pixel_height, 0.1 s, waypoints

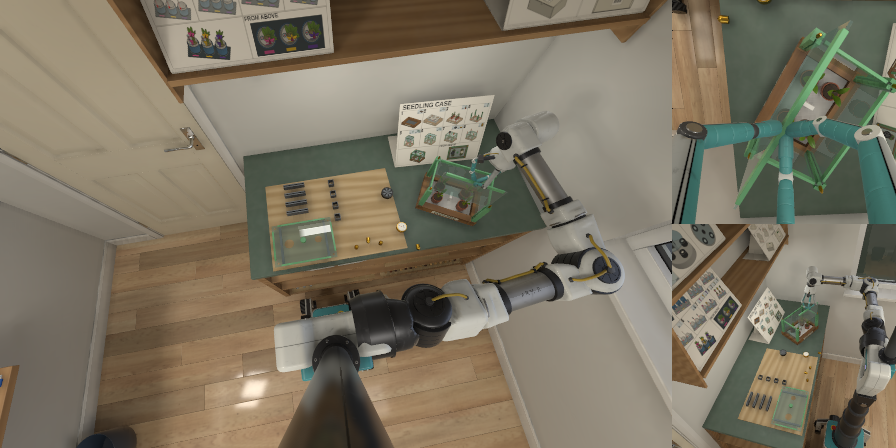R 502 857 492, -5 100 4, 35 -2 94, 2, tips 0 -8 195, 5 5 195, -5 5 195. Base. Camera 1161, -1 93 36, 100 1 0

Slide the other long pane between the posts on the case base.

R474183294500500499498t500515494i491489495m509489495 B500500500
